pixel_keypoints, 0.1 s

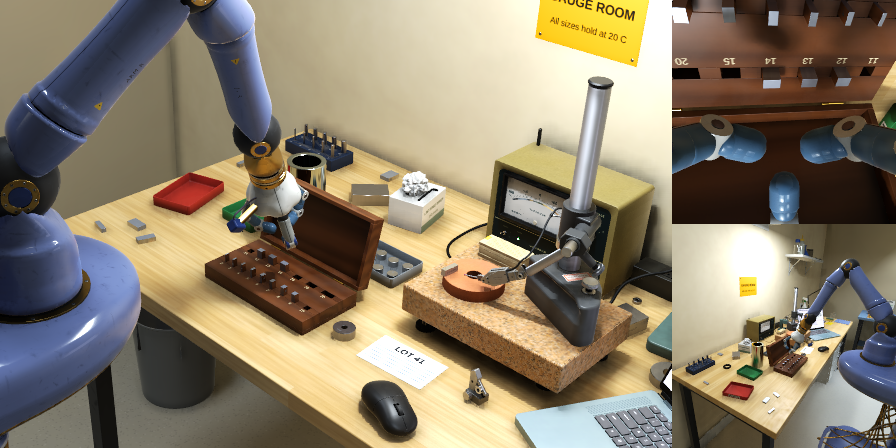R -91 13 1694, 12 60 79, -35 -72 60, 23, tips 0 -20 133, 17 10 133, -16 10 132. Base. Camera 942, 3 -87 -48

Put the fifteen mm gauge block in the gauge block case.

R443419504443512494435484498t500499500i502501500m498501501 B500500500
